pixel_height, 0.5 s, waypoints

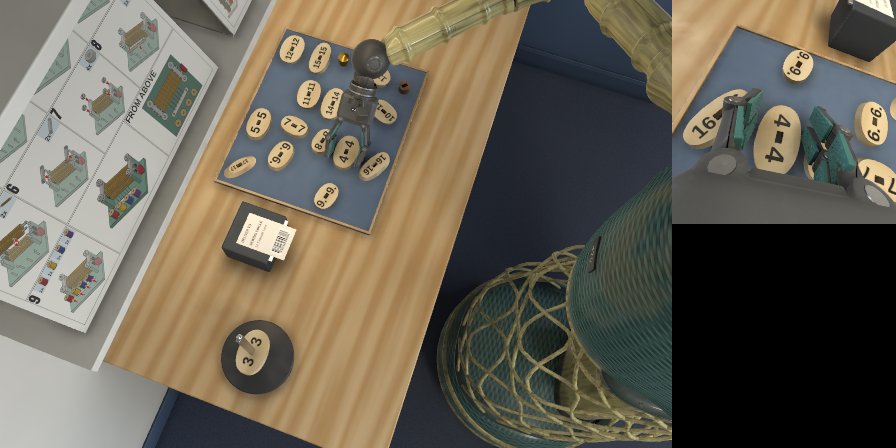R 21 1330 634, -25 71 -66, -94 -1 34, 63. Base. Camera 1369, 0 95 32, 100 0 0

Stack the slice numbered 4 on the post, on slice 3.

R345149039500500500500 B500500500
